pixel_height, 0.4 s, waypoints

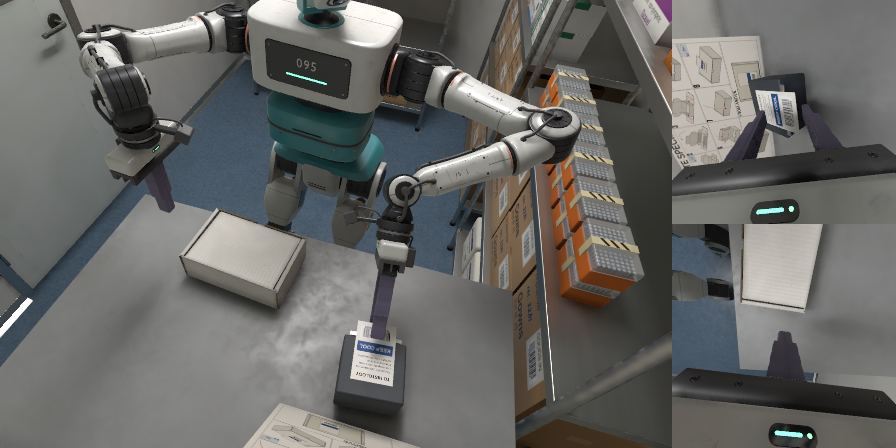R -298 608 538, 0 100 0, -35 0 -94, 0. L 129 692 332, -11 71 -70, 11 71 70, 62. Base. Camera 786, 6 77 64, 100 -7 0

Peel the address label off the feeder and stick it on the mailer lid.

R165203178 L377324094500500500438 B500500500
